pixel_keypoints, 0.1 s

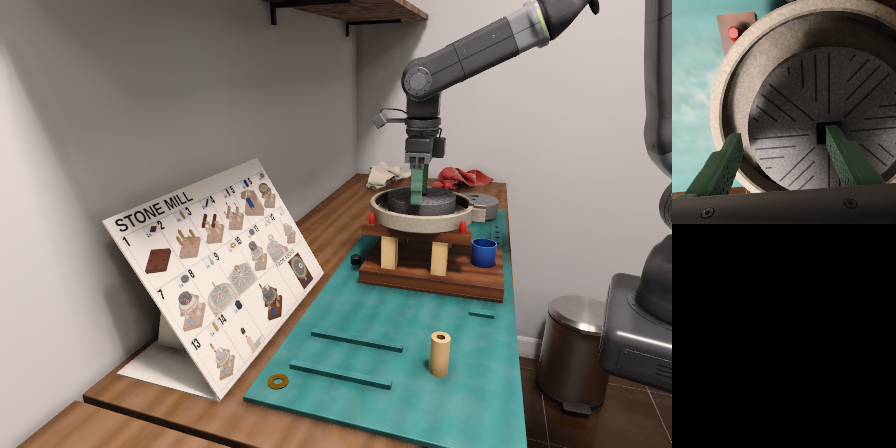R 172 -64 887, 2 93 36, 32 -35 88, 71. Camera 1258, -2 -94 -35

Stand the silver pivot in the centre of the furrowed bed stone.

R587340508580436508587420507
